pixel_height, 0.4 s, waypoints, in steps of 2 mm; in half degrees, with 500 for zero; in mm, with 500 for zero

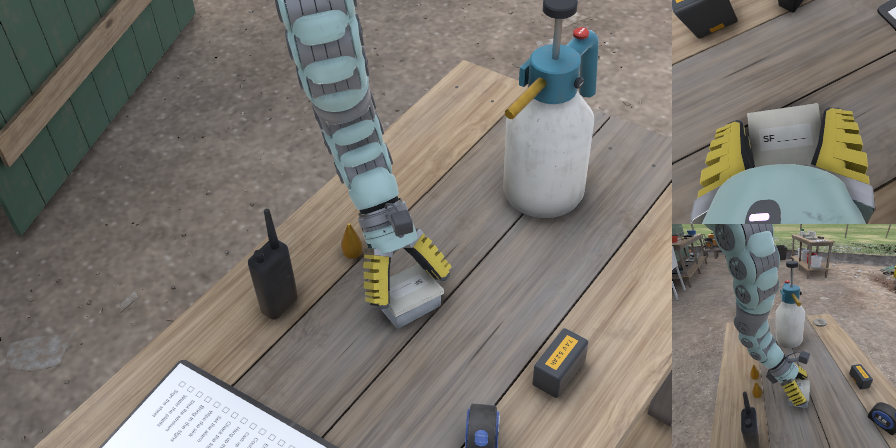R 4 958 786, 28 76 -58, -86 -7 -50, 70. Camera 1861, -7 72 69, 99 10 0

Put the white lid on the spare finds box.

R409291449507500499494
